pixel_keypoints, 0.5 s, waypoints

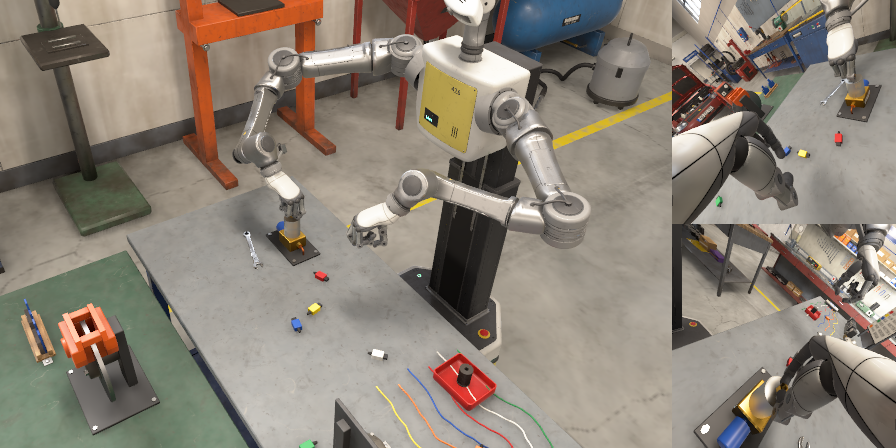R -135 -25 1889, -3 77 64, 75 44 -50, 0, tips 18 39 121, 20 62 124, 7 49 68, -12 47 60. L 82 57 1630, -3 78 63, 100 -3 8, 12, tips 16 -31 122, 18 -70 123, 7 -47 80, -11 -44 71. Base. Camera 1299, 3 -77 -63

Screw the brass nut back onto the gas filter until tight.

R454439502455483503455490500t502529483i504475484m500499501r500500500 L533477500537531500522531500t500500500i499500500m500500500r500500499
